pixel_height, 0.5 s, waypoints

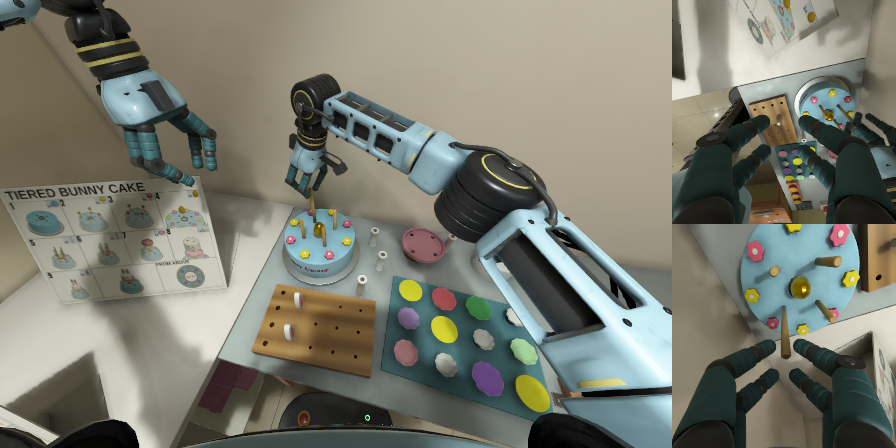R -75 365 446, -19 97 13, -55 0 -84, 17, tips 18 -16 131, 19 17 131, -19 13 131, -19 -13 131. L -236 216 308, 16 98 -8, 45 0 90, 29, tips 19 23 131, 19 -22 131, -19 -22 131, -19 23 131. Base. Camera 578, 0 75 66, 100 0 0

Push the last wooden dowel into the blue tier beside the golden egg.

R304177239500499500499t500499500i500499500m500503500r500497500 L190168362500500500501t500501500i500499500m500499500r500501501 B501501500
